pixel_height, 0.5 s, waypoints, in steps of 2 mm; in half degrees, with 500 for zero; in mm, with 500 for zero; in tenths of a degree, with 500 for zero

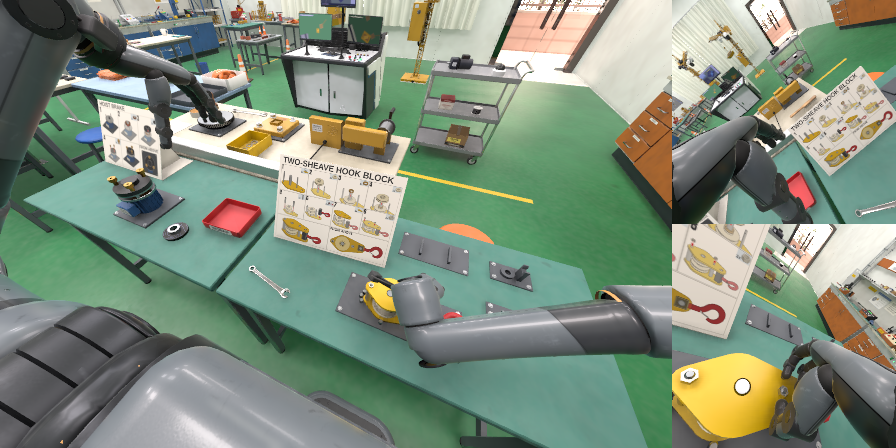R 200 562 249, -1 100 0, 74 1 68, 16, tips 17 23 108, 26 68 109, 6 43 75, -13 40 67. L -273 188 425, 0 100 0, -40 0 -92, 96, tips 17 13 122, 29 -106 123, 6 -107 125, -18 -107 121. Base. Camera 1434, 0 73 68, 100 0 0

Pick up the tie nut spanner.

R417293457500500500499t500501500i500500500m500500499r500500500 L192127623 B500500500
